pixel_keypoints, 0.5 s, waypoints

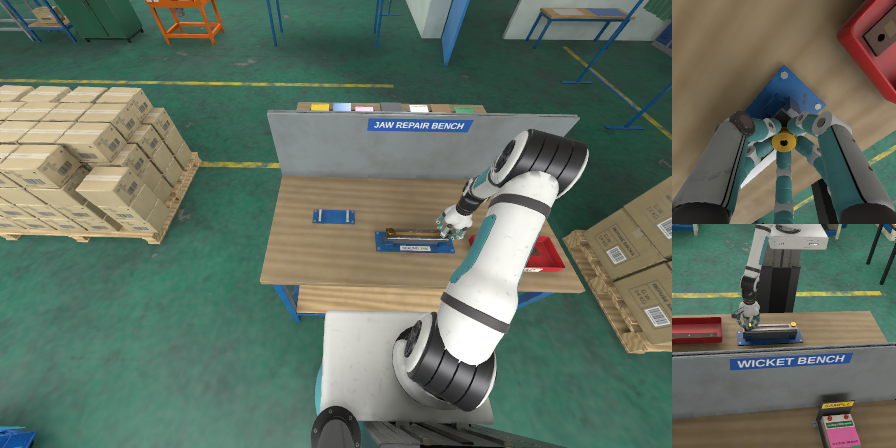R 461 32 1001, 0 56 83, -24 80 -55, 23, tips 0 -19 146, 19 -7 146, 12 15 146, -11 15 146, -19 -6 146. Base. Camera 944, 0 -56 -83

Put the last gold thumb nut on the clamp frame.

R622484501606502504613518498t500497500i503499500m502503500r498503500l496499500 B500500500
